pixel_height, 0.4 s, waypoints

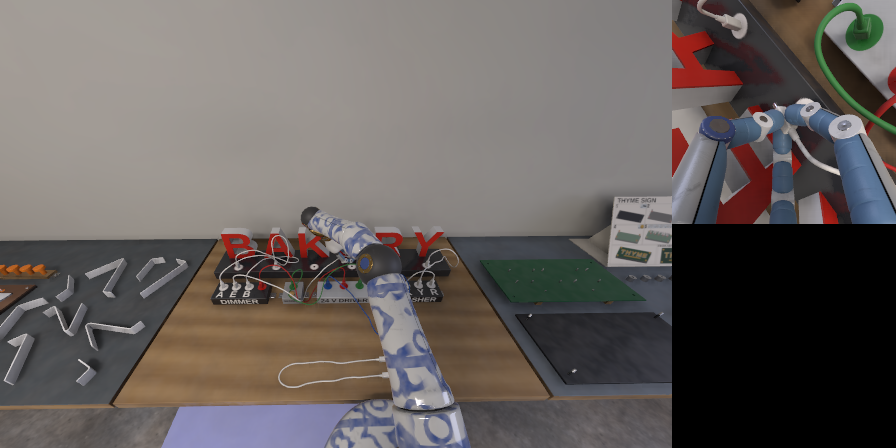R 61 615 651, 56 82 14, -80 58 -17, 6, tips 0 -9 144, 11 3 146, -11 5 145. Base. Camera 717, 0 58 82, 100 0 0

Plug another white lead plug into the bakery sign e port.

R352256103500525548496t500511494i477491485m520490487 B500500500
